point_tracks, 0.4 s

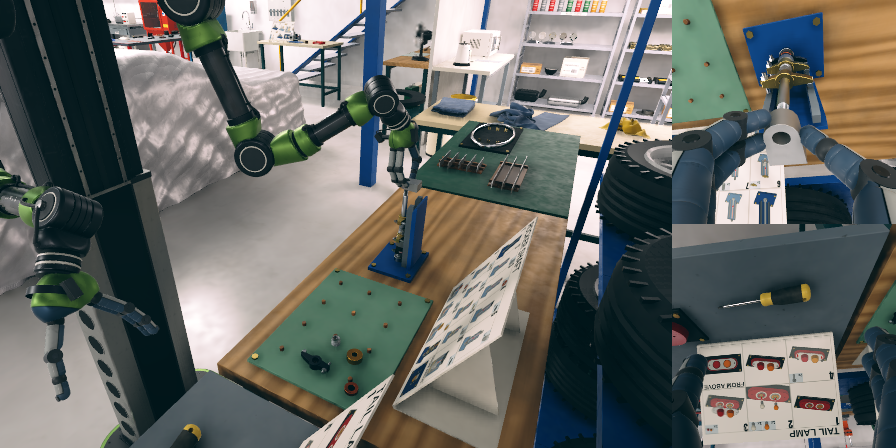R -357 207 649, 49 86 16, 50 -43 75, 126, tips 0 -75 146, 12 74 147, -12 74 147. L 189 -118 1095, 15 93 34, 70 -34 63, 23, tips 0 21 145, 12 -19 146, -12 -21 147. Base. Camera 1581, 1 -87 -49
0: (62.0, 291.0, 0.631)
1: (60.8, 388.3, 0.594)
2: (146.7, 326.0, 0.704)
3: (0.000, -0.075, 0.146)
4: (0.012, 0.074, 0.147)
5: (-0.012, 0.074, 0.147)
10: (402.1, 133.0, 1.055)
11: (411.1, 176.3, 1.109)
12: (401.4, 180.7, 1.082)
13: (0.000, 0.021, 0.145)
14: (0.012, -0.019, 0.146)
15: (-0.012, -0.021, 0.147)
base: (0.000, 0.000, 0.000)

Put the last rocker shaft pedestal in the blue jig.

0: (61.9, 290.9, 0.631)
1: (60.7, 388.2, 0.595)
2: (146.7, 325.9, 0.704)
10: (400.6, 145.2, 1.073)
11: (408.1, 188.1, 1.121)
12: (401.7, 191.1, 1.103)
13: (0.000, 0.008, 0.141)
14: (0.012, -0.010, 0.143)
15: (-0.012, -0.009, 0.143)
